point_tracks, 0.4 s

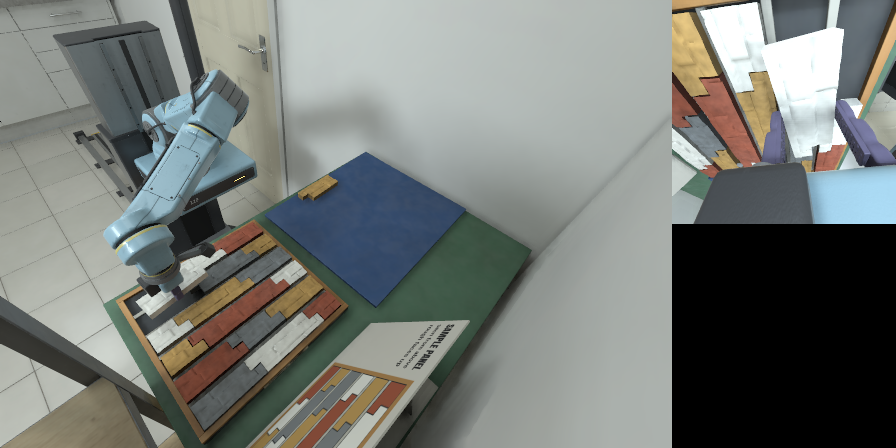R -347 151 661, -7 67 74, -79 -49 37, 49. Camera 700, 7 -67 -74
0: (155.4, 260.6, 0.572)
1: (185.5, 301.6, 0.648)
2: (166.6, 283.5, 0.674)

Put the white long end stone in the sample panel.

0: (145.9, 276.3, 0.575)
1: (173.9, 315.4, 0.650)
2: (160.8, 297.4, 0.676)
